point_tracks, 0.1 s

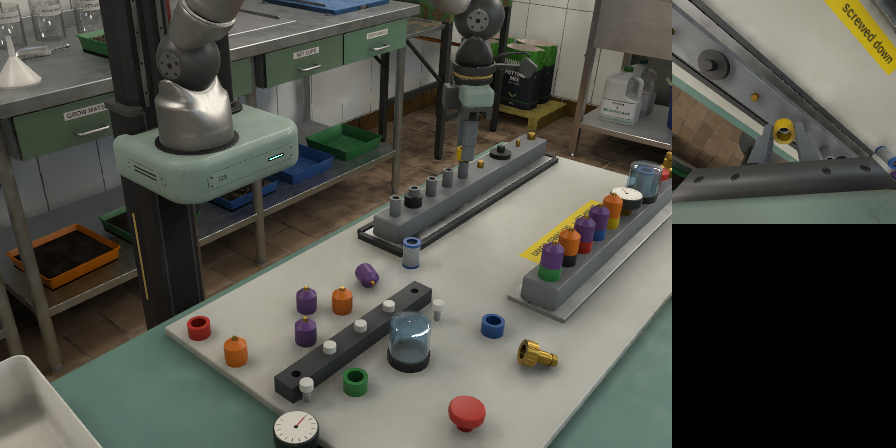R 223 -128 1138, 0 88 48, 4 48 -88, 28. Camera 542, 0 -88 -48
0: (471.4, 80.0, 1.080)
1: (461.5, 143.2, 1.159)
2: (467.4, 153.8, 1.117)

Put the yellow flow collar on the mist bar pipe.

0: (471.3, 80.6, 1.081)
1: (463.1, 146.7, 1.147)
2: (465.6, 151.2, 1.130)
